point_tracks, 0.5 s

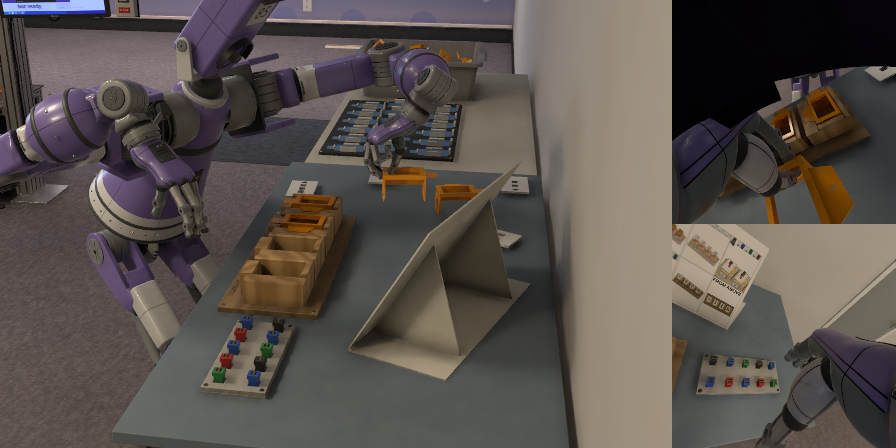R -271 -9 1544, 0 92 39, 76 25 -60, 96, tips 15 -12 123, 21 106 124, 4 106 125, -13 107 122. L 106 -115 1970, 1 92 40, 100 -1 0, 6, tips 15 -34 124, 24 -55 126, 6 -56 125, -10 -43 56. Base. Camera 843, 0 -92 -39
0: (172.3, 151.5, 1.497)
1: (155.8, 209.7, 1.579)
2: (199.9, 226.7, 1.509)
3: (0.015, -0.012, 0.123)
4: (0.021, 0.106, 0.124)
5: (0.004, 0.106, 0.125)
6: (-0.013, 0.107, 0.122)
10: (384.2, 117.7, 1.922)
11: (389.4, 170.5, 1.970)
12: (377.5, 170.5, 1.970)
13: (0.015, -0.034, 0.124)
14: (0.024, -0.055, 0.126)
15: (0.006, -0.056, 0.125)
16: (-0.010, -0.043, 0.056)
base: (0.000, 0.000, 0.000)

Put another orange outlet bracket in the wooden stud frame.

0: (172.3, 151.7, 1.497)
1: (155.8, 209.9, 1.579)
2: (199.9, 226.9, 1.509)
10: (369.3, 124.4, 1.877)
11: (372.3, 177.5, 1.929)
12: (364.7, 179.3, 1.919)
13: (0.016, -0.051, 0.118)
14: (0.022, -0.046, 0.122)
15: (0.005, -0.048, 0.122)
